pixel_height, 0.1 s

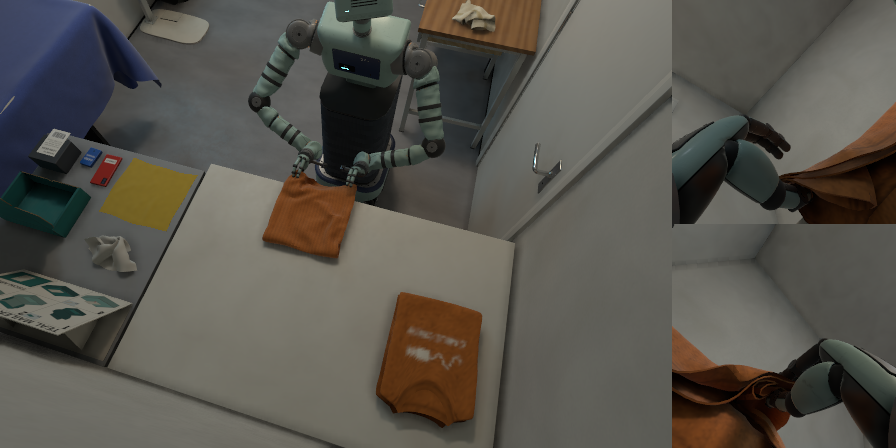R -138 1276 791, -32 7 -95, -3 -100 -6, 0, tips 13 30 105, 17 43 106, 2 42 105. L 58 1282 744, -32 7 -95, 2 100 6, 45, tips 13 -10 104, 18 -68 105, 4 -68 105. Base. Camera 1315, 1 91 42, 100 -1 0

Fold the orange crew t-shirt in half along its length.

R296175039500500500499t503528487i498482491m502493496 L348186042501500500501t500500500i500500500m500499500
